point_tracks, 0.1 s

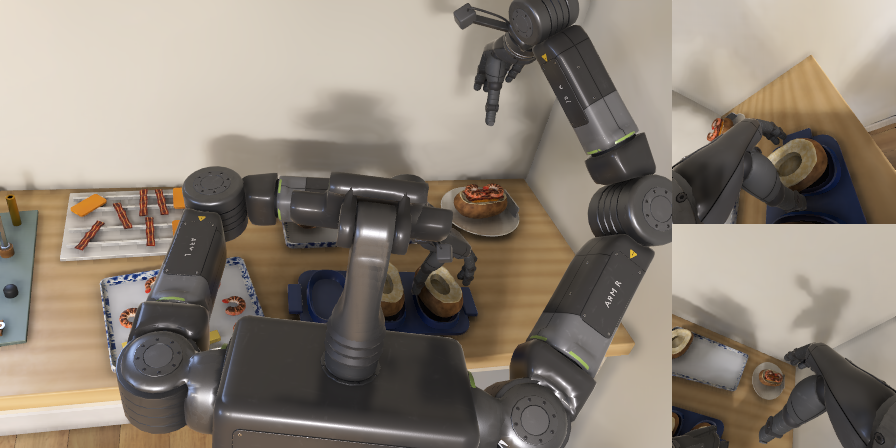R 251 -207 1091, -11 77 63, 5 -63 78, 96, tips 15 -12 123, 21 106 124, 4 106 125, -13 107 122, -28 104 102. L 192 107 1190, -11 77 63, -91 18 -37, 86, tips 15 4 125, 24 -97 125, 6 -97 125, -10 -40 66, -21 -39 59. Base. Camera 1732, 11 -77 -63
0: (504.7, 31.3, 1.015)
1: (489.7, 117.1, 1.046)
2: (480.7, 83.6, 1.136)
3: (0.015, -0.012, 0.123)
4: (0.021, 0.106, 0.124)
5: (0.004, 0.106, 0.125)
6: (-0.013, 0.107, 0.122)
7: (-0.028, 0.104, 0.102)
10: (454.9, 231.4, 1.114)
11: (415.1, 287.5, 1.170)
12: (464.6, 275.4, 1.209)
13: (0.015, 0.004, 0.125)
14: (0.024, -0.097, 0.125)
15: (0.006, -0.097, 0.125)
16: (-0.010, -0.040, 0.066)
17: (-0.021, -0.039, 0.059)
base: (0.000, 0.000, 0.000)

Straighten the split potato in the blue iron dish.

0: (505.0, 31.4, 1.015)
1: (490.0, 117.2, 1.046)
2: (481.0, 83.6, 1.136)
10: (453.3, 237.6, 1.123)
11: (413.8, 292.9, 1.179)
12: (462.9, 280.8, 1.218)
